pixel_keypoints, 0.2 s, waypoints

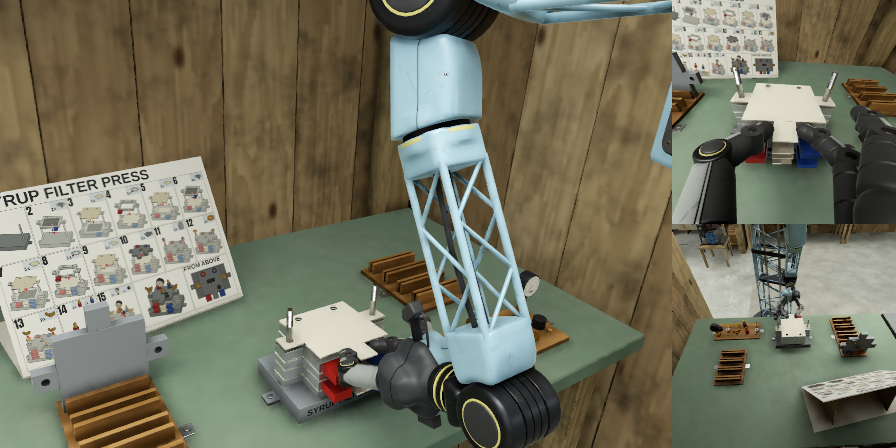R 44 193 860, -51 -3 86, 85 -18 50, 29, tips 0 -26 175, 30 94 176, 0 26 178, -30 95 176. Base. Camera 1481, 6 -91 -40

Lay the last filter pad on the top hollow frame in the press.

R578721500513699499542683502t500498500i500500500m500499499r500500500 B500500500
